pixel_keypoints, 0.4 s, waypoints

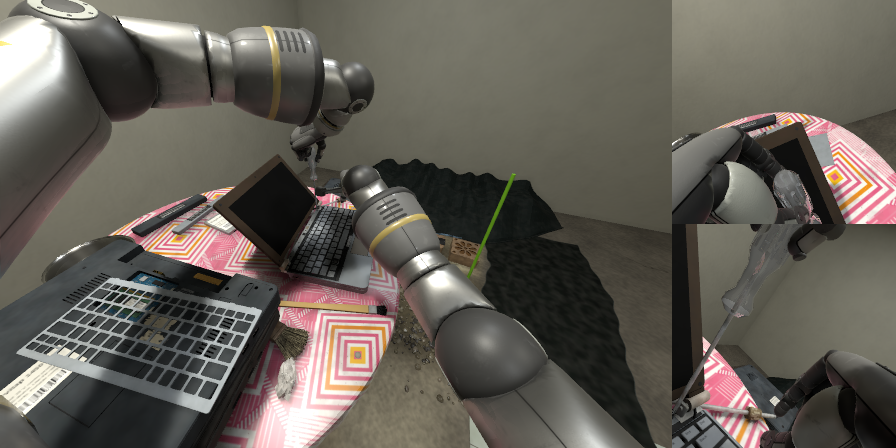R 19 -81 625, -12 46 88, 4 -88 47, 7, tips 13 25 105, 13 53 106, 6 37 62, -8 34 55, -18 33 50. L -61 -157 538, 4 50 87, 98 14 -12, 8, tips 15 -25 104, 15 -51 106, 5 -38 52, -9 -36 47, -18 -35 43. Camera 388, 0 -79 -61

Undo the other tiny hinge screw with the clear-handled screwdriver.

R513411503506460506506452499t500501500i500500500m500500500l500500500 L466335511477404509469403508t506483495i502518493m500500500r500501500l501501501
